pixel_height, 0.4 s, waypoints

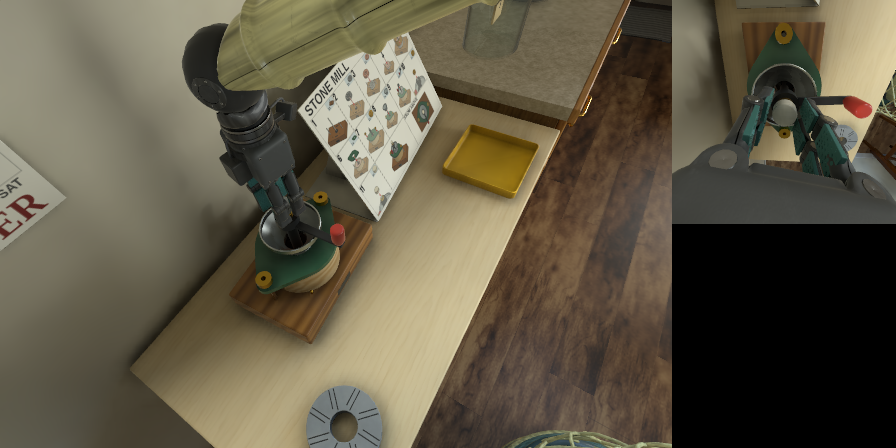R -140 442 357, 1 100 1, 69 0 -72, 37. Camera 675, -9 82 57, 99 12 0

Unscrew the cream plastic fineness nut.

R280201233500520500485
